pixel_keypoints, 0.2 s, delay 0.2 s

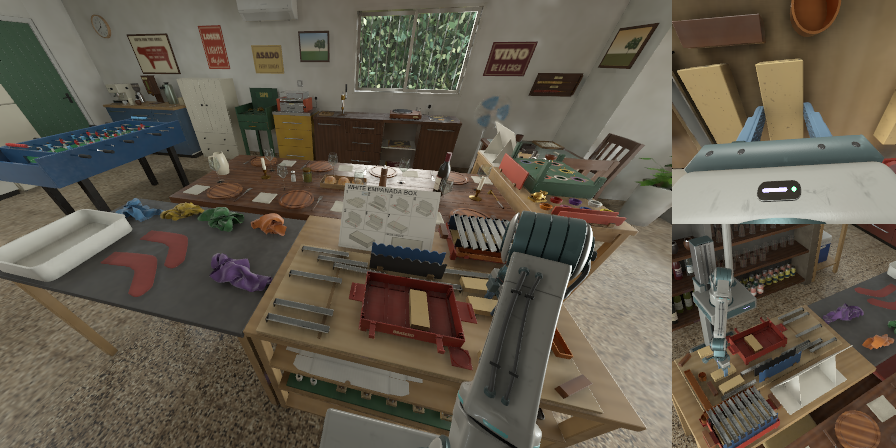R 537 277 772, 0 80 60, -20 58 -79, 55. Base. Camera 726, 0 -81 -59

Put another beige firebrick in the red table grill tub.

R678558422654585425667608434 B500500500
